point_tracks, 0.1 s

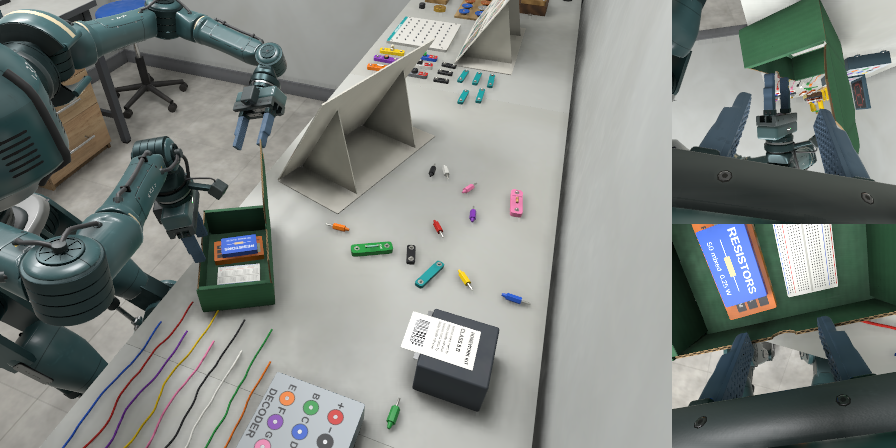R -263 38 964, 16 71 69, 14 67 -73, 59. L -186 -176 1079, -19 94 -28, 84 1 -54, 58. Base. Camera 1558, 0 -73 -68
0: (175.3, 196.0, 0.881)
1: (199.9, 228.5, 0.993)
2: (197.3, 257.3, 0.935)
10: (261.6, 93.2, 1.112)
11: (262.6, 140.0, 1.058)
12: (235.6, 142.9, 1.100)
base: (0.000, 0.000, 0.000)

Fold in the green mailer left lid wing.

0: (176.9, 199.8, 0.887)
1: (200.8, 231.7, 0.998)
2: (198.3, 260.5, 0.941)
10: (262.2, 96.2, 1.100)
11: (269.3, 136.6, 1.028)
12: (235.8, 141.2, 1.053)
